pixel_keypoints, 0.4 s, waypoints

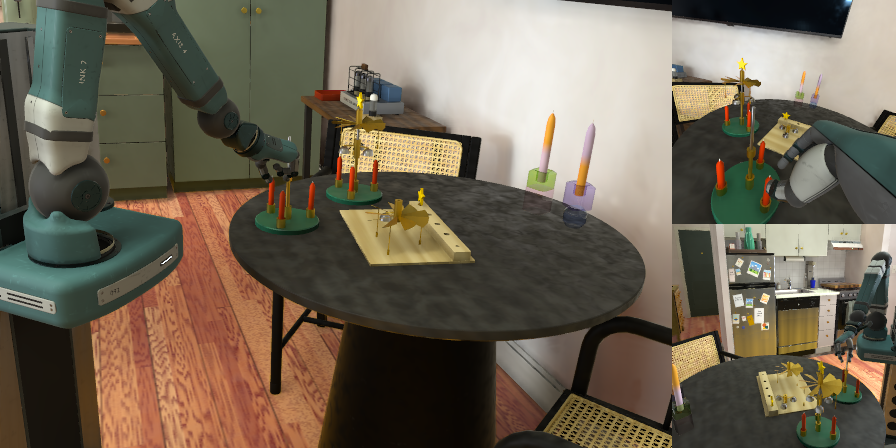R -122 -98 1393, -9 58 81, 97 -12 20, 10, tips 15 29 124, 15 65 126, 7 43 74. Base. Camera 1296, 5 -93 -36

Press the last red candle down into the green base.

R455347524447419510457416512t500500500i500499500m500500500 B500500500
